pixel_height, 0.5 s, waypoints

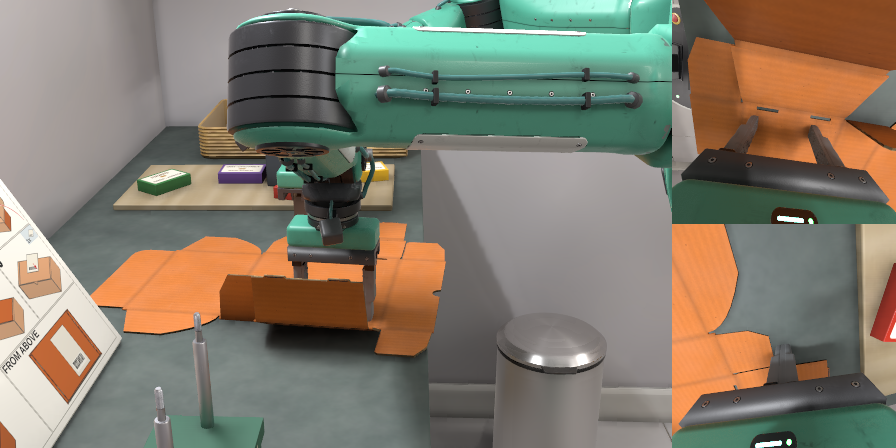R -68 505 1284, 1 100 8, 19 -8 98, 0. L -15 503 990, 0 100 -1, -98 0 19, 74. Base. Camera 518, -1 36 93, 100 3 0

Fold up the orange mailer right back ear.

R300224023500501500500 L335313006500500500501 B500500500
